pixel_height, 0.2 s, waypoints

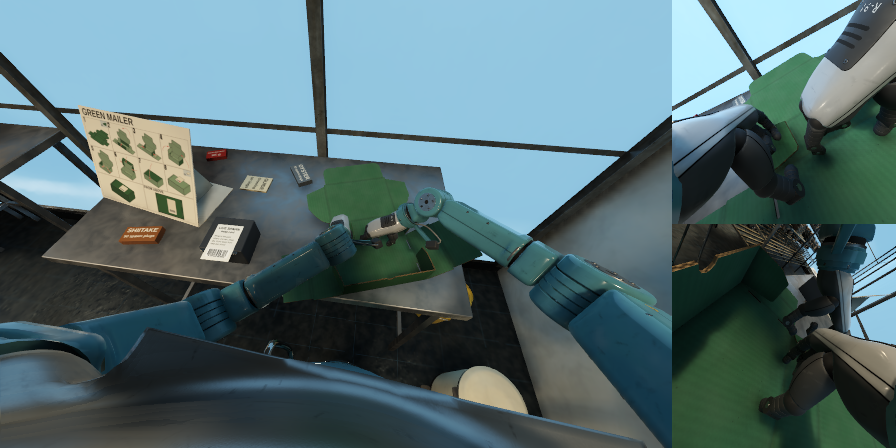R 123 579 366, 0 99 14, -100 0 3, 43, tips 16 8 124, 15 88 126, 6 44 72. L 36 571 373, 22 97 12, 21 8 -98, 29, tips 16 -17 107, 16 -77 107, 6 -44 74. Base. Head 11 53. Camera 596, 0 80 60, 100 0 0

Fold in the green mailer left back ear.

R376244004499500499505t499496500i500501500m500500499 L349239013506499505499t500500500i499500501m500500500
